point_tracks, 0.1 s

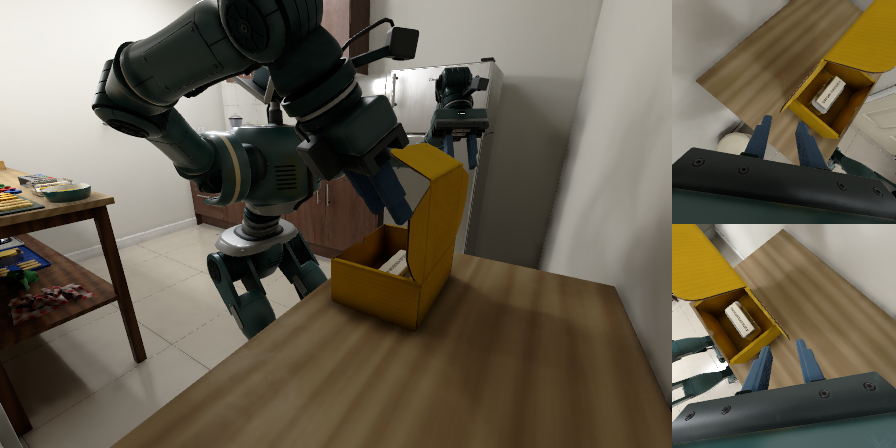R 57 -20 336, 51 68 53, 48 28 -83, 34. L 271 -132 645, -3 96 -27, -100 -1 8, 34. Base. Camera 313, 0 -94 -33
0: (331.4, 111.3, 0.273)
1: (372.2, 200.0, 0.359)
2: (402.4, 211.4, 0.314)
10: (456.5, 113.6, 0.678)
11: (447.8, 161.8, 0.647)
12: (473.8, 161.7, 0.643)
base: (0.000, 0.000, 0.000)

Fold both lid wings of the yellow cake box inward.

0: (343.8, 132.9, 0.282)
1: (381.1, 214.3, 0.368)
2: (411.4, 227.5, 0.323)
10: (458.1, 122.3, 0.668)
11: (449.5, 171.6, 0.638)
12: (475.9, 171.4, 0.633)
